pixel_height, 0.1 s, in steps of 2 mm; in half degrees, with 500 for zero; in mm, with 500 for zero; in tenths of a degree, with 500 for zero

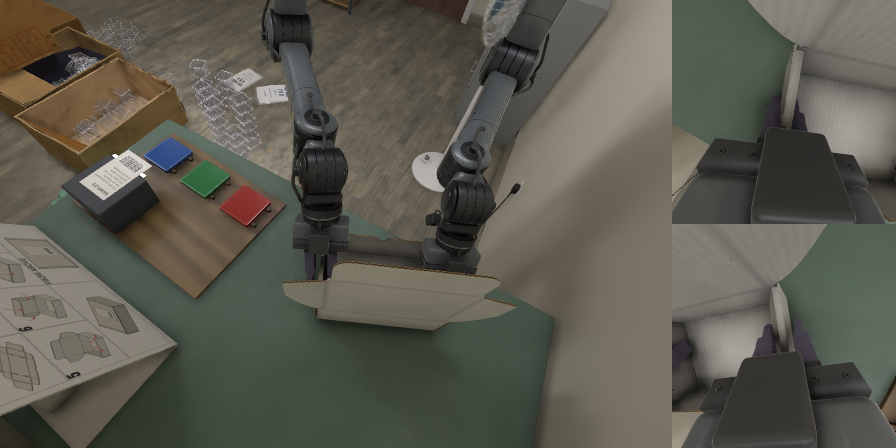R 16 557 217, 4 84 -55, -99 10 8, 28. L 246 593 197, -5 85 -52, -100 0 9, 13. Base. Camera 1457, 7 85 52, 100 -8 0

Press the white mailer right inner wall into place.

R320279440501500511499 L434296428497500500491 B500500500
